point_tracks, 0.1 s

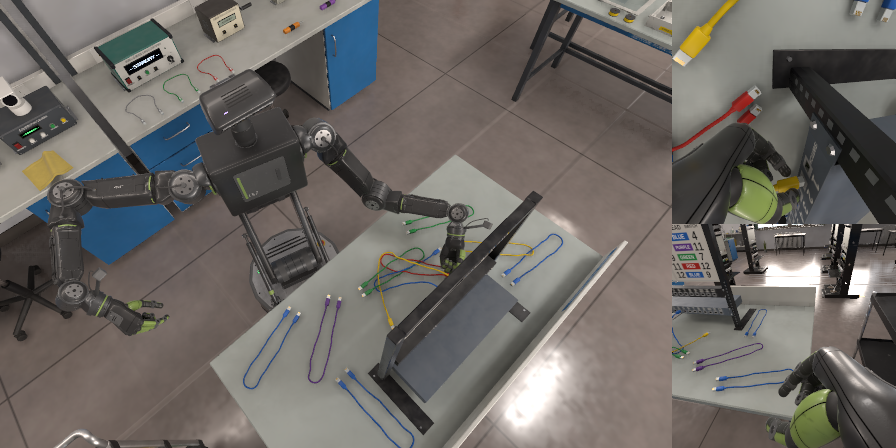R -502 253 1083, 55 3 83, 59 69 -42, 14, tips 15 26 124, 15 67 125, 7 43 74, -10 40 66, -21 39 60. L 414 184 1283, -13 87 -47, -6 -49 -87, 6, tips 15 -32 124, 15 -62 126, 6 -43 73, -10 -40 65, -21 -38 58. Base. Camera 1322, -6 -49 -87
0: (117.5, 318.1, 0.983)
1: (158.3, 306.2, 1.090)
2: (163.0, 315.4, 1.076)
3: (0.015, 0.026, 0.124)
4: (0.015, 0.067, 0.125)
5: (0.007, 0.043, 0.074)
6: (-0.010, 0.040, 0.066)
7: (-0.021, 0.039, 0.060)
10: (455.7, 245.4, 1.340)
11: (457.2, 275.7, 1.272)
12: (455.6, 278.4, 1.294)
13: (0.015, -0.032, 0.124)
14: (0.015, -0.062, 0.126)
15: (0.006, -0.043, 0.073)
16: (-0.010, -0.040, 0.065)
17: (-0.021, -0.038, 0.058)
base: (0.000, 0.000, 0.000)

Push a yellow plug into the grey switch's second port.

0: (117.5, 318.1, 0.983)
1: (158.3, 306.1, 1.090)
2: (163.0, 315.5, 1.076)
4: (0.015, 0.068, 0.125)
7: (-0.021, 0.039, 0.059)
10: (455.2, 245.8, 1.339)
11: (456.6, 276.3, 1.273)
12: (455.2, 278.6, 1.292)
13: (0.015, -0.036, 0.124)
14: (0.016, -0.056, 0.126)
15: (0.006, -0.044, 0.074)
16: (-0.010, -0.041, 0.067)
17: (-0.021, -0.039, 0.059)
